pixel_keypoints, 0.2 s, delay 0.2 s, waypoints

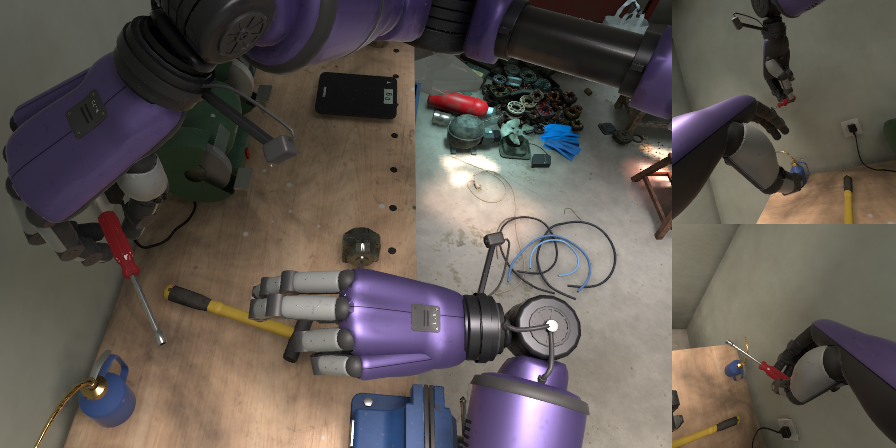R -279 12 653, -20 43 88, -84 39 -38, 15, tips 26 58 217, 41 100 220, 10 100 219, -18 75 98, -39 74 89. L -56 126 777, -76 17 62, 64 26 72, 104, tips 26 -17 218, 41 -147 220, 11 -147 219, -17 -70 115, -37 -69 104. Camera 981, 3 -58 -81

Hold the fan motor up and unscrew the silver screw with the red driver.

R257439500284506496266515503t507545482i496476491m499480490r499500500l501499501 L529597539510594548448586579t500500500i500500500m500500500r500500500l500499499
